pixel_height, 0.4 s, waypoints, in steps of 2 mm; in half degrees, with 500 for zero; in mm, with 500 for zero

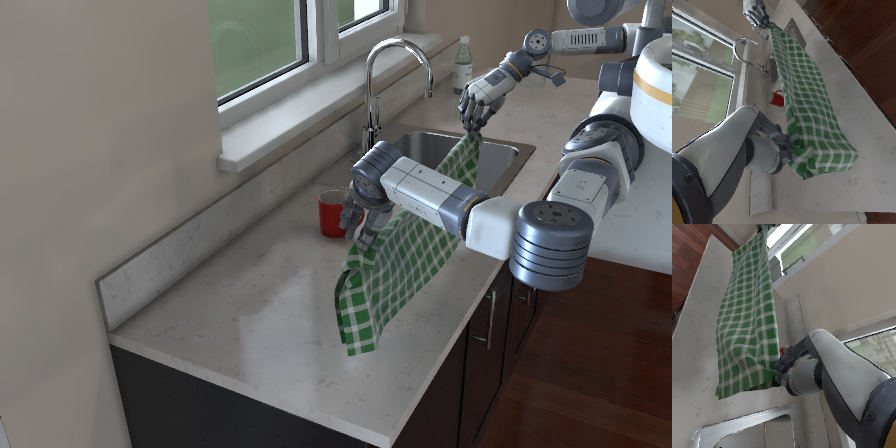R 301 566 1475, -27 95 16, -82 -14 -56, 0, tips 14 39 124, 21 52 126, 9 52 126, -13 47 122, -27 49 109. L 37 566 980, -30 94 15, -28 6 -96, 0, tips 16 -36 124, 22 -50 126, 8 -48 125, -12 -47 122, -28 -49 110. Camera 1749, -1 48 88, 100 2 0

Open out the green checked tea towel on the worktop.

R434169531501500504500t507538479i498479489m496487493r500500500l500500500 L320289530500500500500t504463480i497523488m497511494r500500500l500500500
